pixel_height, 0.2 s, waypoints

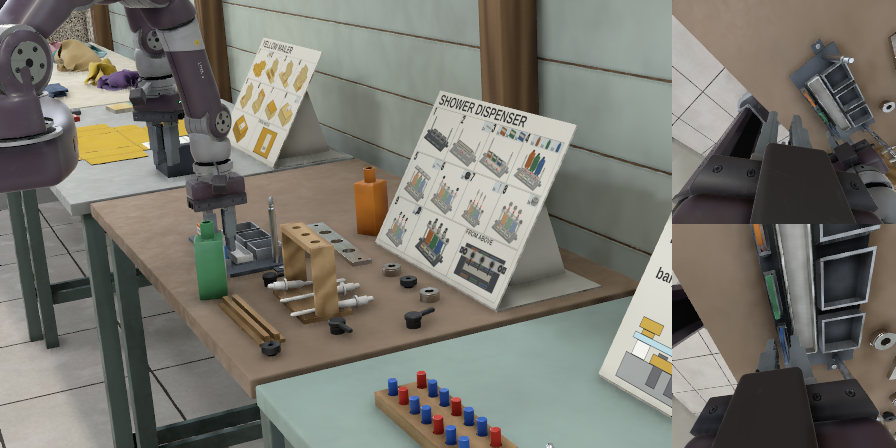R -245 574 1894, 0 100 0, 92 0 39, 20. L -351 443 2050, 0 100 0, 89 0 -45, 20. Base. Camera 615, -2 28 96, 100 7 0

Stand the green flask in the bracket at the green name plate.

R220236056501500501500 L166157171500499500499
